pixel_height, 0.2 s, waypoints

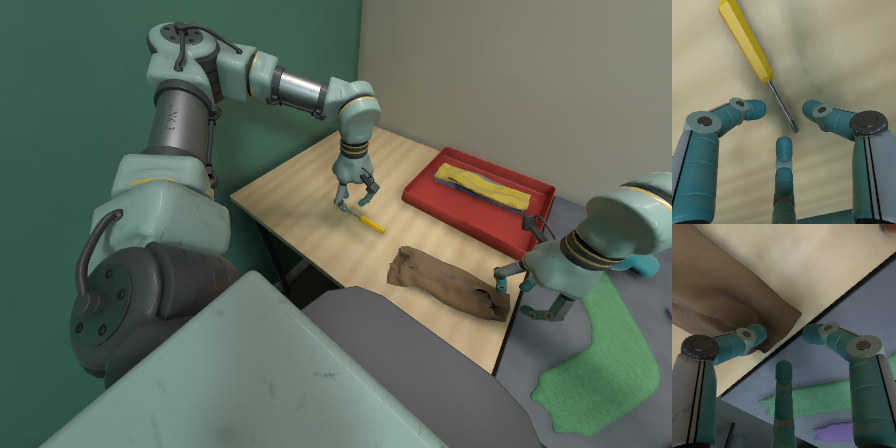R 361 431 174, 0 100 0, 91 0 -42, 40, tips 0 -28 147, 24 14 146, -24 14 146. L 38 425 431, 0 100 0, -58 0 -82, 40, tips 0 28 147, 24 -14 146, -24 -14 147. Base. Camera 482, 0 77 64, 100 0 0

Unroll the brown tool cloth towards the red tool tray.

R519294054500500500499t500500500i499500500m500500500 L356203063500496500501t500501500i500499500m500500500 B500500500
